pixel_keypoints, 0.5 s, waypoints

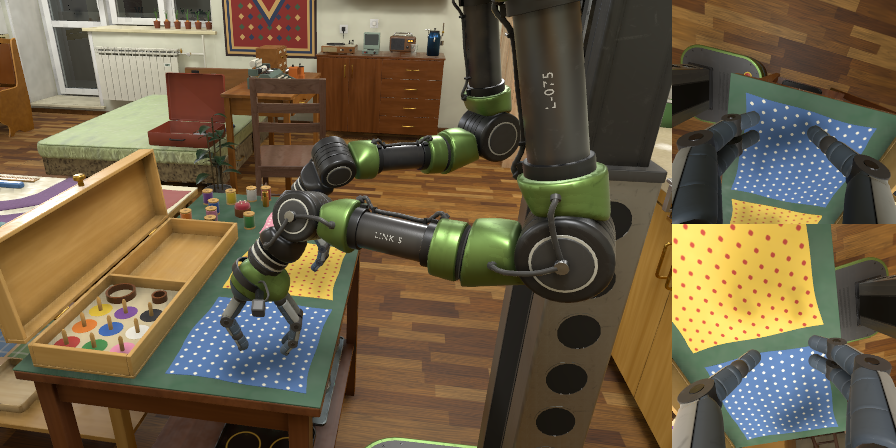R -74 75 1076, -1 91 42, 95 14 -28, 52, tips 0 -35 145, 12 35 146, -12 35 146. L -117 191 822, -1 91 41, -100 0 -1, 52, tips 0 35 145, 12 -34 146, -12 -34 146. Base. Camera 1371, 1 -91 -42

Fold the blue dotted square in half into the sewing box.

R435513480423587477452593484t500500501i500499500m500499500 L398597554384682557422689546t500499500i500501501m500501501
